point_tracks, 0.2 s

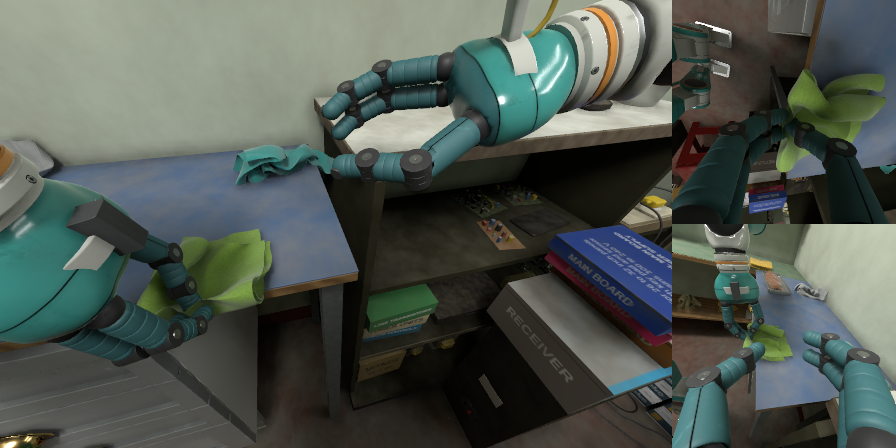R 9 -71 200, -94 24 24, -7 -84 54, 41, tips 0 -30 145, 12 29 147, -12 29 147. L -138 82 223, 16 59 79, -27 -75 61, 0, tips 0 9 145, 12 -3 146, -12 -3 147. Base. Head 0 40. Camera 1053, 0 -77 -64
0: (505.1, 85.0, 0.172)
1: (350.3, 164.0, 0.184)
2: (342.9, 116.4, 0.217)
3: (0.000, -0.030, 0.145)
4: (0.012, 0.029, 0.147)
5: (-0.012, 0.029, 0.147)
10: (42.3, 244.5, 0.128)
11: (188.1, 300.7, 0.229)
12: (185.9, 321.5, 0.217)
13: (0.000, 0.009, 0.145)
14: (0.012, -0.003, 0.146)
15: (-0.012, -0.003, 0.147)
base: (0.000, 0.000, 0.000)
head: (0.000, 0.699)

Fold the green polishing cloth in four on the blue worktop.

0: (506.8, 117.0, 0.169)
1: (348.7, 193.6, 0.188)
2: (341.9, 135.3, 0.214)
3: (0.000, -0.029, 0.145)
5: (-0.012, 0.028, 0.147)
10: (42.4, 244.6, 0.128)
11: (188.1, 300.9, 0.230)
12: (185.9, 321.6, 0.217)
13: (0.000, -0.012, 0.134)
14: (0.012, 0.011, 0.139)
15: (-0.012, 0.013, 0.138)
